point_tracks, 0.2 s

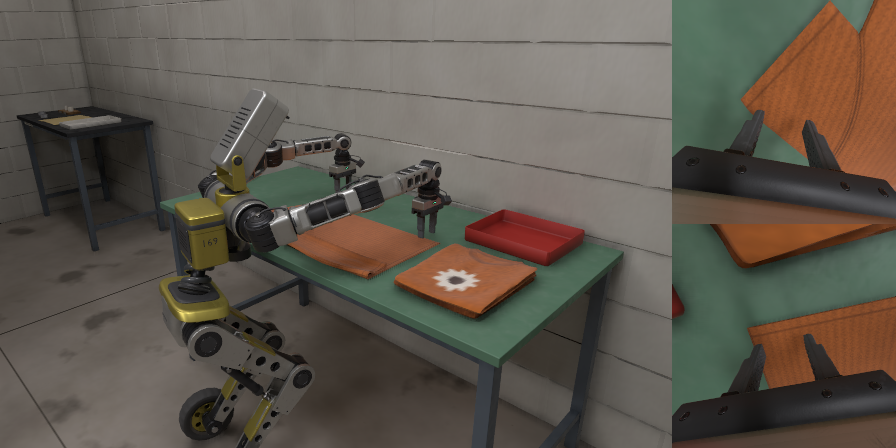R 298 25 1704, 2 93 37, -71 27 -65, 50. L 29 -131 2128, 2 93 36, -71 27 -65, 50. Base. Camera 1506, -2 -93 -36
0: (427.3, 196.0, 1.660)
1: (432.0, 227.8, 1.727)
2: (419.2, 233.8, 1.682)
10: (341.7, 162.7, 2.085)
11: (336.1, 193.1, 2.106)
12: (348.1, 189.2, 2.151)
base: (0.000, 0.000, 0.000)

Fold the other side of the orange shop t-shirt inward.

0: (430.0, 200.4, 1.669)
1: (434.7, 231.8, 1.735)
2: (422.0, 237.9, 1.690)
10: (344.7, 165.9, 2.095)
11: (339.1, 196.2, 2.115)
12: (351.1, 192.2, 2.161)
